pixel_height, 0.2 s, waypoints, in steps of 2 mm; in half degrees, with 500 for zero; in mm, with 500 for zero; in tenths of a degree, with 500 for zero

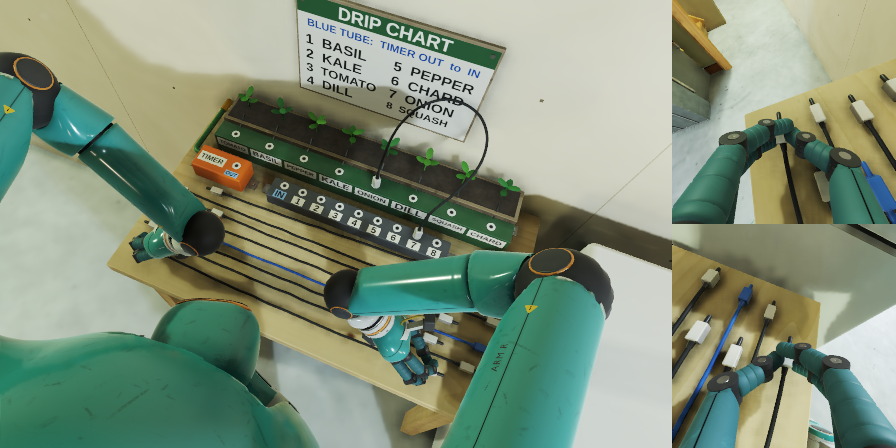R 188 806 158, 64 71 -30, -12 -29 -95, 0, tips 0 -8 144, 12 0 143, -12 15 147. L -345 806 391, -65 70 28, 62 28 73, 0, tips 0 9 144, 12 2 142, -12 -14 147. Base. Camera 1567, 3 88 48, 100 -3 0

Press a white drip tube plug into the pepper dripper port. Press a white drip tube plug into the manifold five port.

R426363380500500500501t500509496i500498499m500485494 L146241380500500500500t500490495i500500499m500518492 B500500500
